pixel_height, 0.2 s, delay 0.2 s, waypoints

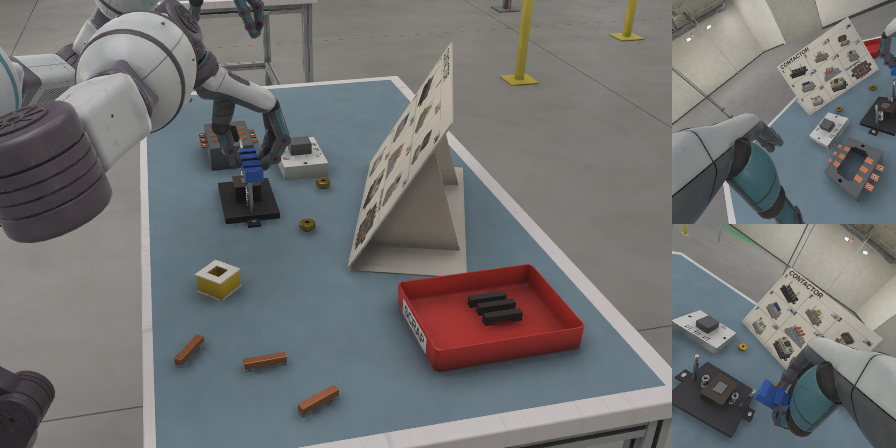R -147 532 1191, 0 100 1, 97 0 23, 25, tips 21 34 153, 29 79 155, 6 81 154. L -247 436 1653, 0 100 0, -99 0 15, 119, tips 21 14 152, 30 -130 154, 6 -130 154. Base. Camera 676, 0 49 87, 100 0 0

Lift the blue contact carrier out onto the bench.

R256201087500500500485t501514496i501491497m500497499 L221027240500500500500 B500500500
